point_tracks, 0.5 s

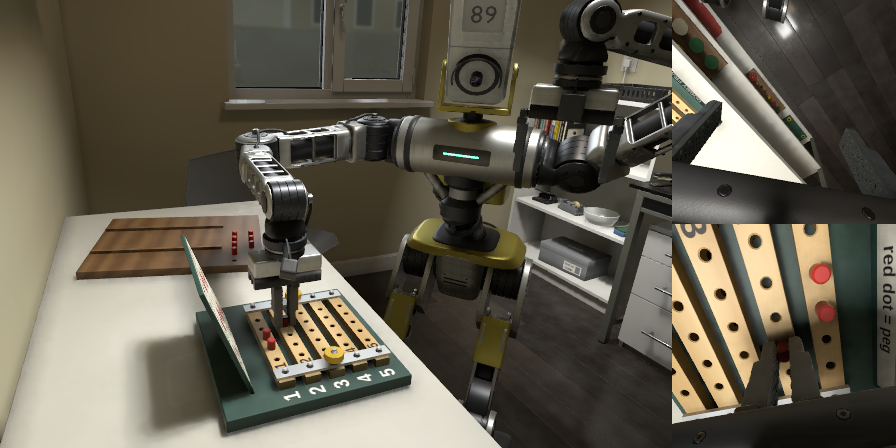R -87 159 815, -4 94 35, -92 10 -37, 11. L 341 -85 737, -4 94 35, 89 19 -40, 110. Base. Camera 486, 4 -94 -35
0: (283.8, 252.0, 0.773)
1: (292.6, 315.4, 0.821)
2: (274.7, 318.6, 0.809)
10: (575.1, 86.2, 0.695)
11: (606.0, 173.9, 0.711)
12: (513.8, 161.6, 0.763)
base: (0.000, 0.000, 0.000)

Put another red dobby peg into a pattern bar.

0: (283.7, 252.6, 0.773)
1: (295.6, 315.3, 0.823)
2: (271.5, 319.7, 0.807)
10: (575.0, 86.3, 0.695)
11: (605.9, 174.0, 0.711)
12: (513.7, 161.7, 0.763)
